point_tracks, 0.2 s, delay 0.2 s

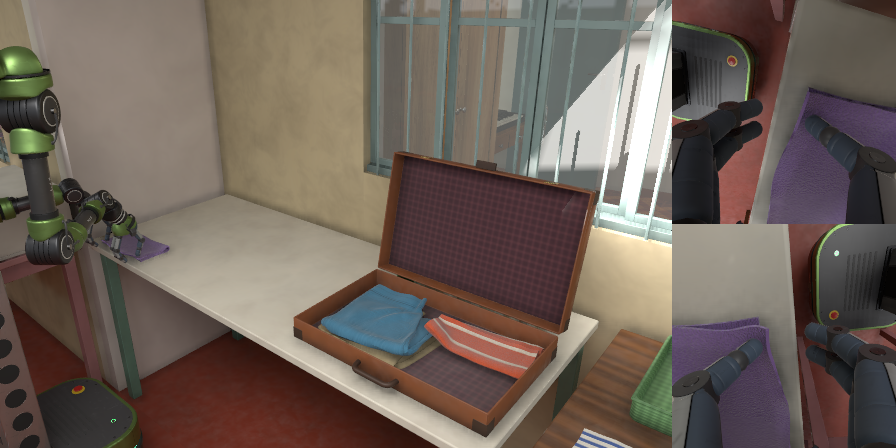R -748 113 2046, 3 92 40, -68 31 -67, 39, tips 0 -29 146, 12 27 147, -12 28 147. L -911 61 2178, 2 91 40, 56 -35 75, 39, tips 0 28 145, 12 -28 146, -12 -27 147. Base. Camera 1699, -2 -92 -39
0: (123.1, 223.8, 1.998)
1: (136.6, 251.2, 2.065)
2: (121.6, 257.0, 2.026)
3: (0.000, -0.029, 0.146)
4: (0.012, 0.027, 0.147)
5: (-0.012, 0.028, 0.147)
10: (93.3, 210.1, 2.129)
11: (106.0, 236.0, 2.200)
12: (92.7, 241.6, 2.155)
13: (0.000, 0.028, 0.145)
14: (0.012, -0.028, 0.146)
15: (-0.012, -0.027, 0.147)
base: (0.000, 0.000, 0.000)

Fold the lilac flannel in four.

0: (119.7, 223.6, 1.988)
1: (133.2, 251.3, 2.055)
2: (117.8, 257.0, 2.015)
4: (0.012, 0.028, 0.147)
10: (89.6, 209.8, 2.119)
11: (102.5, 236.1, 2.188)
12: (88.8, 241.6, 2.144)
15: (-0.012, -0.028, 0.146)
